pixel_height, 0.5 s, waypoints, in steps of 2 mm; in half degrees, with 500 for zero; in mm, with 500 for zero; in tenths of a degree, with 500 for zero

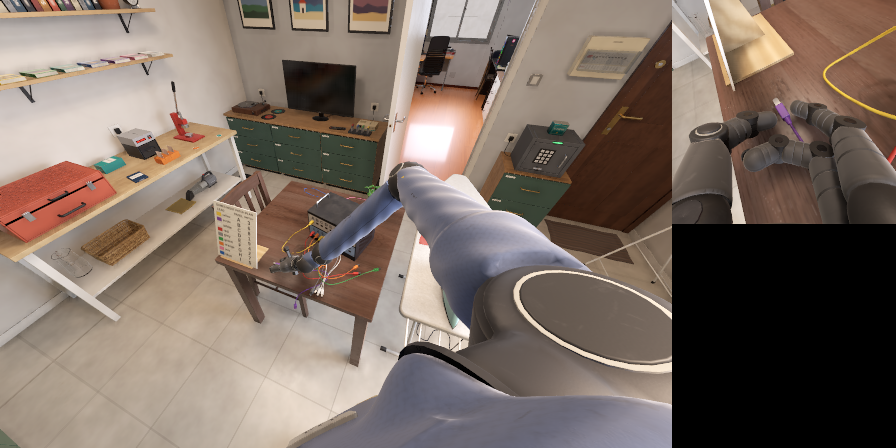R -279 959 711, -59 66 47, 75 22 63, 0, tips 0 -20 169, 15 17 178, -15 -25 119. Base. Camera 1731, 0 69 72, 100 0 0

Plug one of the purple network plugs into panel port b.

R278264383500500500500t500500500i500499500m500500500
